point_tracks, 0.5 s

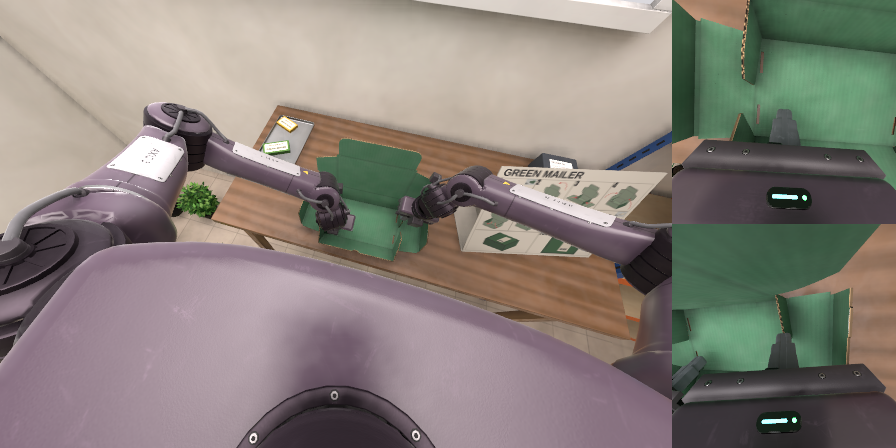R 224 -24 734, -11 15 98, 95 29 6, 0. L 10 -6 770, 10 7 99, 97 22 -11, 0. Base. Camera 1557, 0 -41 -91
0: (421.2, 207.8, 0.616)
1: (400.4, 214.7, 0.733)
2: (406.2, 216.5, 0.734)
10: (334.3, 218.0, 0.651)
11: (340.6, 221.8, 0.769)
12: (335.0, 220.5, 0.772)
base: (0.000, 0.000, 0.000)

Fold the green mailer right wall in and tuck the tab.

0: (421.0, 208.2, 0.619)
1: (400.5, 215.2, 0.736)
2: (406.1, 217.0, 0.737)
10: (335.2, 205.7, 0.681)
11: (344.9, 218.1, 0.791)
12: (339.3, 217.3, 0.796)
